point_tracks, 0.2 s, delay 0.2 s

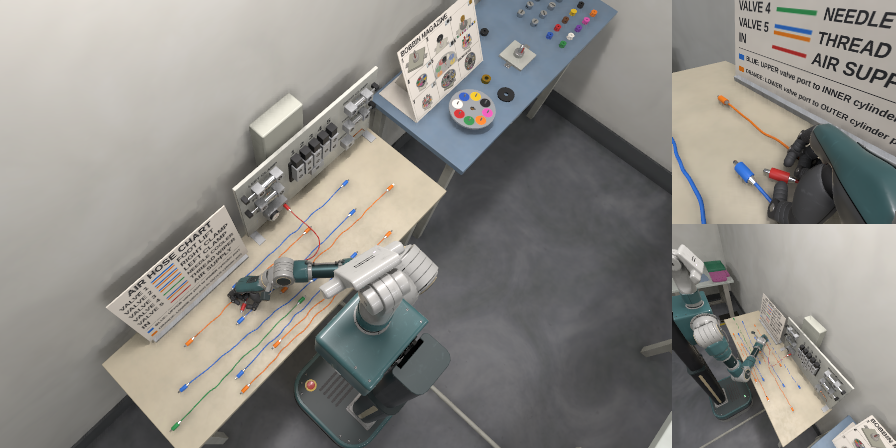R -307 273 1722, -23 78 58, -94 -34 8, 10, tips 18 29 106, 18 64 107, 6 43 74, -10 40 66, -21 39 59. Base. Camera 1702, 4 -39 -92
0: (246.9, 279.6, 1.653)
1: (246.1, 307.3, 1.721)
2: (237.8, 304.1, 1.723)
3: (0.018, 0.029, 0.106)
4: (0.018, 0.064, 0.107)
5: (0.006, 0.043, 0.074)
6: (-0.010, 0.040, 0.066)
7: (-0.021, 0.039, 0.059)
base: (0.000, 0.000, 0.000)

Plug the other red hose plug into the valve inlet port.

0: (247.0, 280.7, 1.658)
1: (245.4, 308.3, 1.725)
2: (239.0, 305.9, 1.727)
3: (0.018, 0.034, 0.106)
4: (0.018, 0.060, 0.107)
5: (0.006, 0.044, 0.074)
